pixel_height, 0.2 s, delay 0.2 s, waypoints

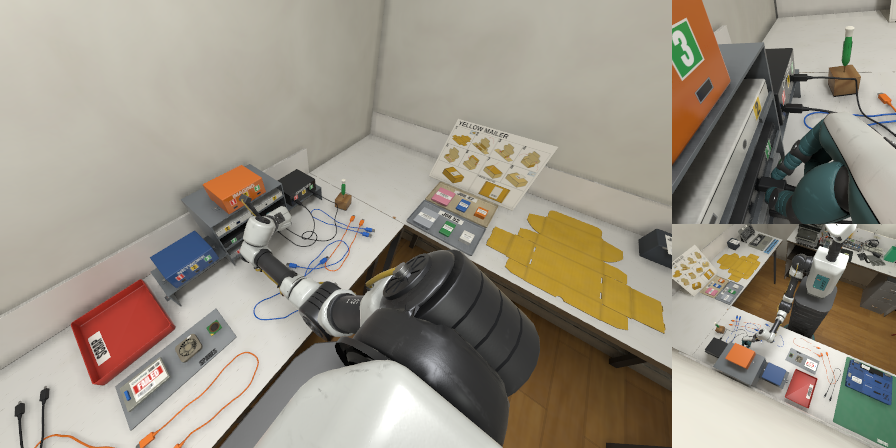R -241 629 593, -46 74 50, 74 0 68, 1, tips 16 35 125, 18 56 127, 7 45 62, -10 43 56, -22 42 50. Base. Head -50 48. Camera 748, 0 75 67, 100 0 0

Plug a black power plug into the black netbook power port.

R272216121500501500507t499494500i497507500r500500500l500500500 B500500500 E501500
